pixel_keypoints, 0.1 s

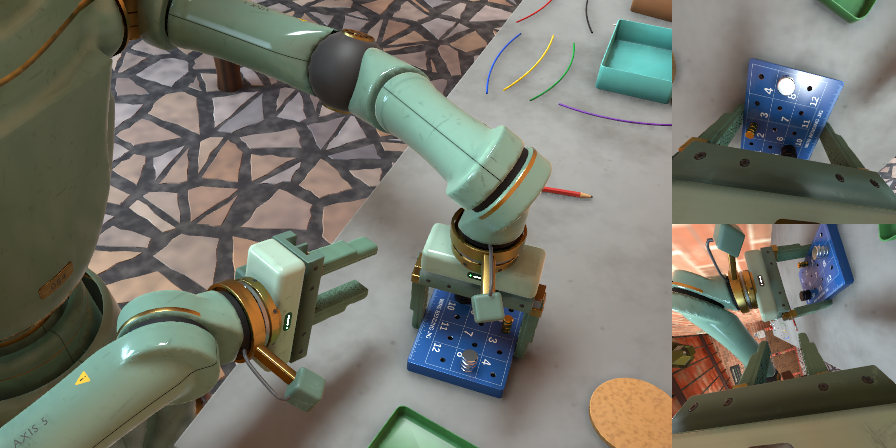R 20 44 720, 73 -25 64, -16 84 51, 40. L 142 112 801, 0 73 69, -94 -24 26, 100. Camera 646, -1 -73 -69

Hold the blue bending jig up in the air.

R421628500 L649489482585597481688633486
